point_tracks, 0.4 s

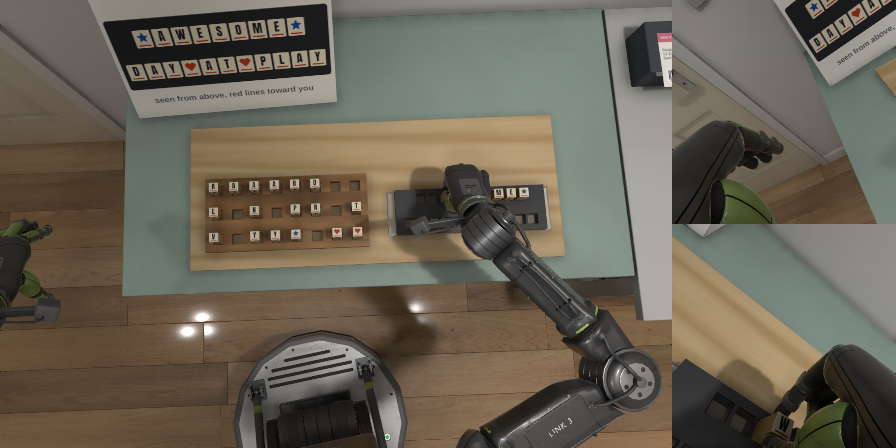R 219 -57 1016, 1 16 99, -4 -99 16, 5, tips 15 31 124, 16 59 125, 6 44 63, -10 42 56, -22 41 51. L -455 66 818, 1 15 99, 20 97 -15, 96, tips 15 12 123, 21 -106 124, 4 -106 125, -13 -107 122, -28 -104 102. Base. Camera 1060, -1 -15 -99
0: (461.3, 178.9, 0.898)
1: (447.5, 199.9, 1.014)
2: (446.6, 187.2, 1.018)
3: (0.015, 0.031, 0.124)
4: (0.016, 0.059, 0.125)
5: (0.006, 0.044, 0.063)
6: (-0.010, 0.042, 0.056)
7: (-0.022, 0.041, 0.051)
10: (-3.9, 258.4, 0.700)
11: (50.1, 301.7, 0.810)
12: (41.3, 229.3, 0.827)
13: (0.015, 0.012, 0.123)
14: (0.021, -0.106, 0.124)
15: (0.004, -0.106, 0.125)
16: (-0.013, -0.107, 0.122)
17: (-0.028, -0.104, 0.102)
base: (0.000, 0.000, 0.000)

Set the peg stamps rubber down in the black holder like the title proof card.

0: (460.6, 179.7, 0.903)
1: (446.9, 199.1, 1.020)
2: (446.2, 189.1, 1.023)
3: (0.016, 0.045, 0.119)
4: (0.018, 0.045, 0.120)
6: (-0.011, 0.042, 0.056)
7: (-0.021, 0.041, 0.051)
10: (-3.8, 258.5, 0.700)
11: (50.1, 301.7, 0.809)
12: (41.3, 229.4, 0.827)
